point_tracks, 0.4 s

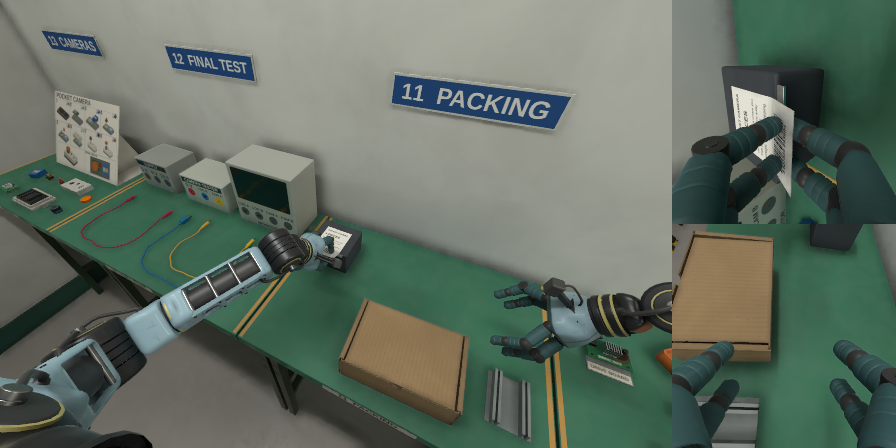R 317 183 525, -58 32 75, 40 -68 61, 79, tips 18 -48 131, 19 47 131, -19 48 132, -19 -48 131. L -33 73 740, 32 10 94, -32 95 1, 0, tips 18 6 130, 19 -9 131, -19 -9 131, -19 6 130. Base. Camera 635, 0 -74 -67
0: (584.2, 315.8, 0.435)
1: (503.3, 345.5, 0.495)
2: (505.3, 298.1, 0.555)
3: (0.018, -0.048, 0.131)
4: (0.019, 0.047, 0.131)
5: (-0.019, 0.048, 0.132)
6: (-0.019, -0.048, 0.131)
10: (302.9, 250.4, 0.627)
11: (321.2, 254.1, 0.741)
12: (323.6, 247.0, 0.740)
13: (0.018, 0.006, 0.130)
14: (0.019, -0.009, 0.131)
15: (-0.019, -0.009, 0.131)
16: (-0.019, 0.006, 0.130)
base: (0.000, 0.000, 0.000)

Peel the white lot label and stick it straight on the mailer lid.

0: (584.4, 316.0, 0.434)
1: (503.4, 345.8, 0.494)
2: (505.4, 298.1, 0.554)
4: (0.019, 0.048, 0.131)
5: (-0.019, 0.049, 0.132)
10: (301.1, 231.9, 0.554)
11: (321.8, 239.0, 0.667)
12: (324.5, 231.1, 0.667)
13: (0.018, 0.004, 0.129)
14: (0.019, -0.001, 0.128)
15: (-0.019, -0.001, 0.127)
16: (-0.019, 0.001, 0.128)
